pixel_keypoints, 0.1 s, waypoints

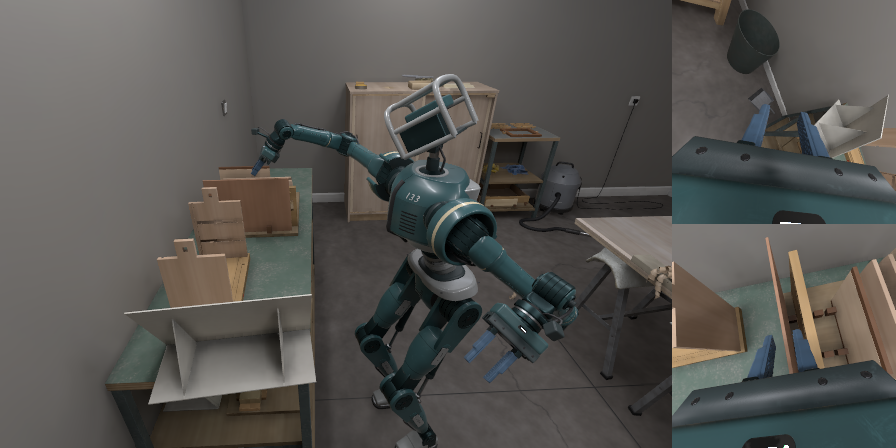R -326 -215 1475, -61 70 37, -8 -52 85, 26. L 285 281 724, -71 70 -3, -69 -69 19, 40. Base. Camera 840, 0 -87 -49

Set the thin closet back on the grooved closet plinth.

R431392505414430505415422505 L684647500631693501654727501 B500500500
